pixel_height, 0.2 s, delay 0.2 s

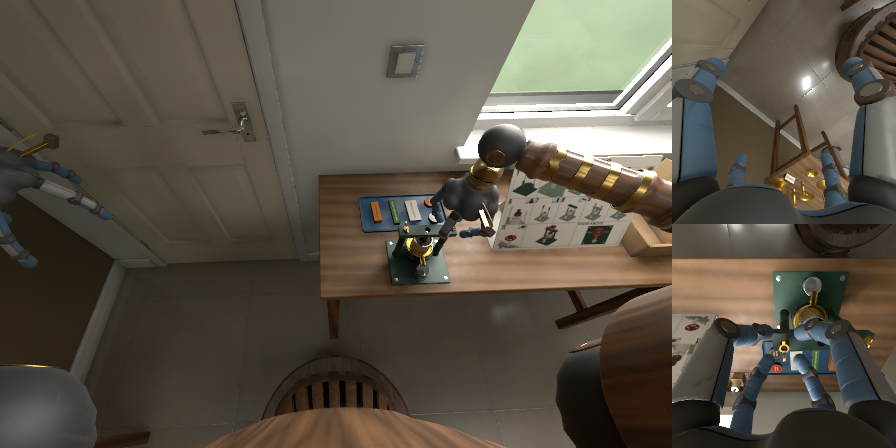R 319 675 425, 0 100 0, -74 1 68, 50, tips 0 -35 179, 34 0 178, 0 35 179, -35 0 179. L -631 540 364, 0 100 0, 100 0 5, 195, tips 0 110 179, 110 0 179, 0 -110 179, -110 0 179. Base. Camera 855, 0 84 54, 100 0 0

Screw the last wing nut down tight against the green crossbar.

R451223181500500500508t500497500i505500500m500505500r496500500 L052215315500500500500 B500500500
